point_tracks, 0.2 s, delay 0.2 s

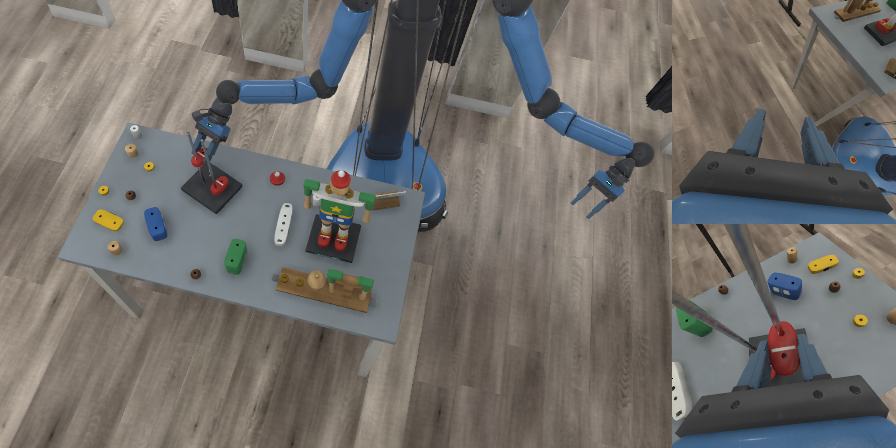R -435 -225 1736, -46 82 35, -81 -54 22, 38. L 775 -49 1684, -59 71 39, -64 -70 31, 51. Base. Camera 1637, 5 -45 -89
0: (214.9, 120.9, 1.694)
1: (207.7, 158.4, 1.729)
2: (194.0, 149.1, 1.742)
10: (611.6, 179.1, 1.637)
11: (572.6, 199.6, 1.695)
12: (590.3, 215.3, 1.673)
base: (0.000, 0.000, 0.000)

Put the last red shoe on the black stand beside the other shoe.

0: (218.7, 135.8, 1.767)
1: (207.5, 168.6, 1.806)
2: (202.7, 165.3, 1.811)
